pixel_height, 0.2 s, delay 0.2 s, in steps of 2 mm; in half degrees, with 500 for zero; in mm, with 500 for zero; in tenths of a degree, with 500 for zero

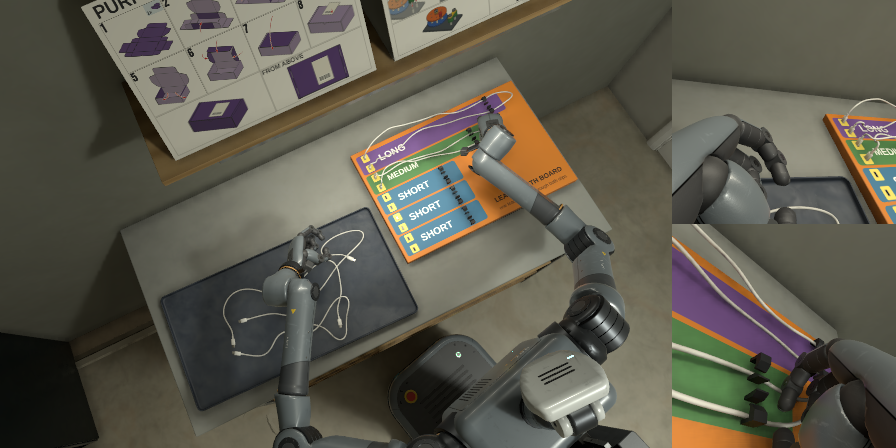R 374 1484 708, 20 98 0, -4 1 100, 5, tips 18 32 108, 25 62 109, 6 44 75, -13 40 66. L -102 1392 360, 72 64 26, 46 -17 -87, 9, tips 18 -28 107, 26 -64 109, 6 -44 74, -13 -40 67. Base. Camera 1508, -5 96 29, 100 5 0

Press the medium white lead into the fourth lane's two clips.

R485137012500500500513t500492500i501511500m500499500r500500500 L325243058500500500499t500500500i500500500m500500500r500501499
